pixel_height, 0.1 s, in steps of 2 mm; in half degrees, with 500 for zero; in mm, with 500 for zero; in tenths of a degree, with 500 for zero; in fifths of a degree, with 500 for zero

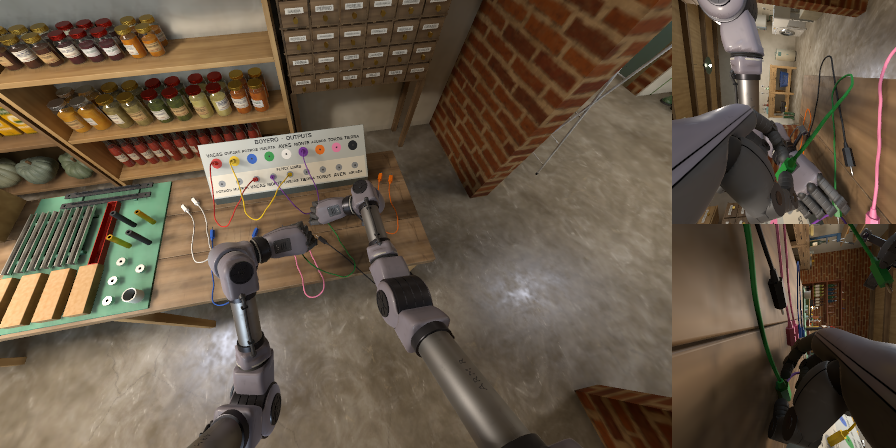R -69 713 413, -50 67 55, -80 -13 -58, 13, tips 15 27 109, 23 66 109, 5 44 74, -11 40 66, -27 37 60. L -90 592 272, 22 64 73, -97 19 13, 4, tips 16 -31 109, 22 -55 110, 5 -45 63, -12 -43 56, -28 -41 50. Base. Head 0 63. Camera 1538, 0 89 46, 100 0 0

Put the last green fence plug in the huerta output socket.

R316211411500500500493t500505500i499495500m500500500r500501500l500500500 L304232473500500500496t502490495i500508496m500500500r500500499l500500500 B500500500
